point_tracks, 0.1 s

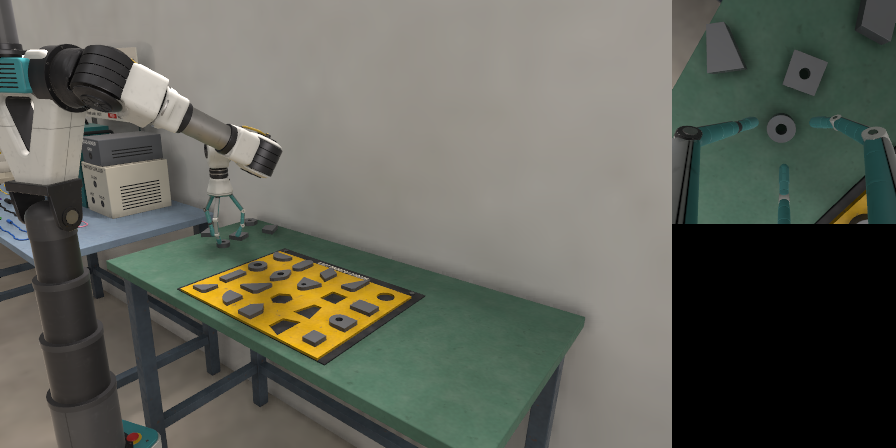R -382 41 1592, 0 95 30, 84 17 -51, 82, tips 0 -48 199, 41 24 199, -41 24 199. Base. Camera 572, 0 -95 -31
0: (219.9, 200.7, 1.555)
1: (211.7, 232.3, 1.618)
2: (233.4, 237.7, 1.566)
3: (0.000, -0.048, 0.199)
4: (0.041, 0.024, 0.199)
5: (-0.041, 0.024, 0.199)
base: (0.000, 0.000, 0.000)

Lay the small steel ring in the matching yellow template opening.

0: (219.1, 201.2, 1.562)
1: (210.9, 232.5, 1.625)
2: (232.7, 238.0, 1.573)
5: (-0.041, 0.023, 0.199)
